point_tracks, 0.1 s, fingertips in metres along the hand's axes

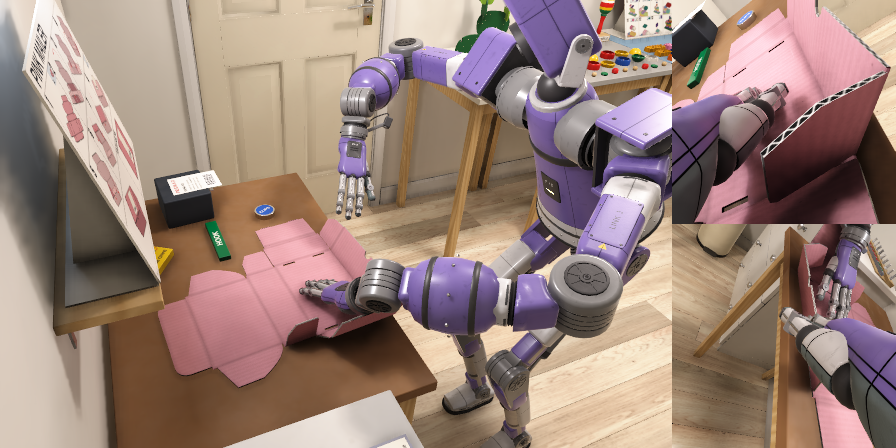R 32 -66 1250, -19 78 60, 2 62 -79, 29, tips 55 104 75, 27 143 97, 5 153 102, -18 145 97. L 17 199 1015, -5 81 59, 58 50 -64, 36, tips 56 -104 74, 27 -148 91, 5 -161 92, -18 -149 92. Base. Camera 1538, 2 -81 -59
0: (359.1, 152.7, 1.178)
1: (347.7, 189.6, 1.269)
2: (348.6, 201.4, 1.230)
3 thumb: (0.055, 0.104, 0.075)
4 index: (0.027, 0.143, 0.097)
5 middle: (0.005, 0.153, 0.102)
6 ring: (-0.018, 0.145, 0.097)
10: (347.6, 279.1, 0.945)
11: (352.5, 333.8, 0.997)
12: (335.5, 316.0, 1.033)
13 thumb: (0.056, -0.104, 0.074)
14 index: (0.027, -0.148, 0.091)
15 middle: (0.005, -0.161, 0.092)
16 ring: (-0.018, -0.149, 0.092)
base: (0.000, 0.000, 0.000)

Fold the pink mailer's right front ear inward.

0: (369.9, 159.8, 1.209)
1: (354.3, 196.7, 1.294)
2: (355.1, 207.4, 1.254)
4 index: (0.027, 0.142, 0.098)
6 ring: (-0.018, 0.144, 0.098)
10: (345.2, 282.9, 0.957)
11: (351.9, 336.4, 1.008)
12: (339.6, 324.6, 1.036)
14 index: (0.027, -0.142, 0.098)
15 middle: (0.004, -0.148, 0.108)
16 ring: (-0.018, -0.144, 0.099)
